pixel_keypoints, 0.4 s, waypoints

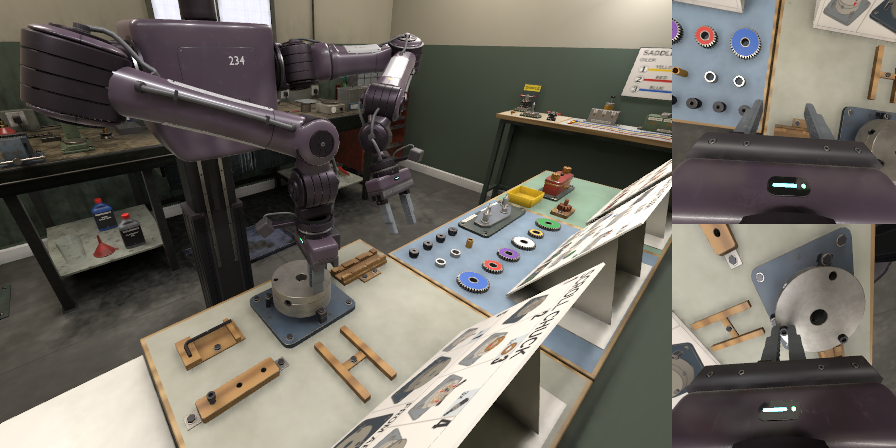R -39 117 635, -1 87 49, -40 -46 79, 11. L 154 0 755, 31 94 14, -73 33 -60, 60. Base. Camera 1375, 1 -87 -49

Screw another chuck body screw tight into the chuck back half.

R478509501478592506480582495 L550425500 B499500500
